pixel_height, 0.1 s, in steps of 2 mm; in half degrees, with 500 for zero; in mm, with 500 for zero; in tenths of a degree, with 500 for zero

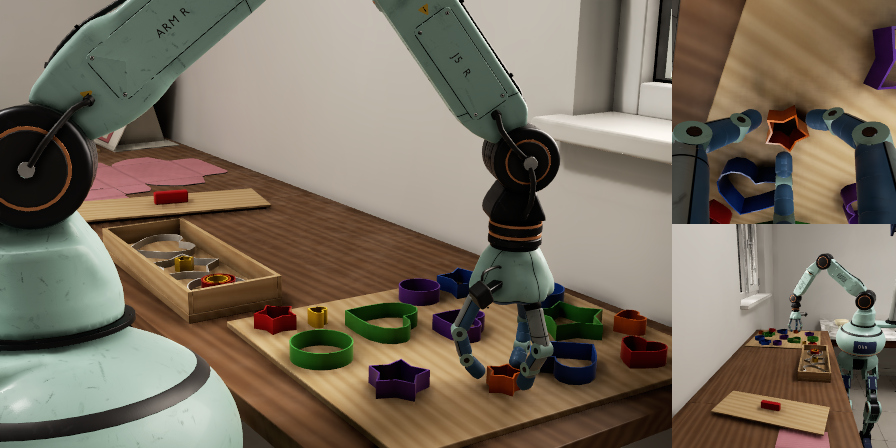R 201 449 1020, -1 100 0, -47 0 88, 48, tips 0 -32 146, 28 16 146, -28 16 146. Base. Camera 1325, 0 26 97, 100 0 0

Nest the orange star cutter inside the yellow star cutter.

R505371435500500500491t500505500i496498500m504498500 B500500500
